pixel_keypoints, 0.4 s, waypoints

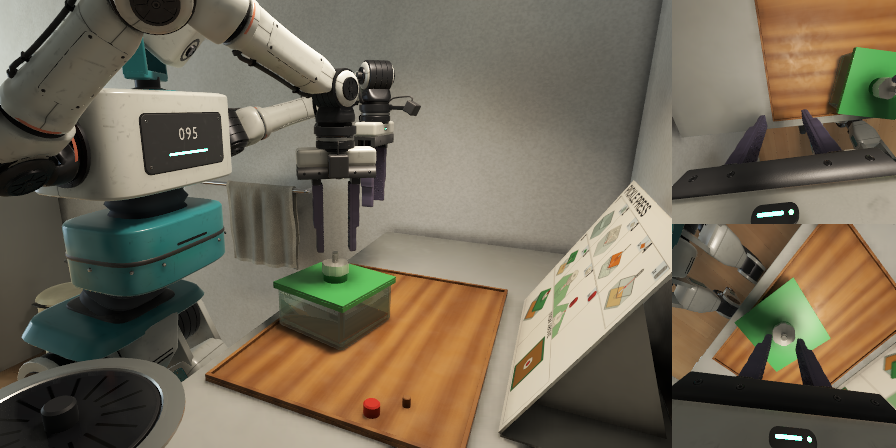R 0 34 757, 1 96 27, 99 -4 12, 44. L 84 -58 965, 0 97 26, -41 24 -88, 64. Base. Camera 390, 0 -97 -26

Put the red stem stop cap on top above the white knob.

R506434421491550399519536451 L537379500530465500542455500 B500500500
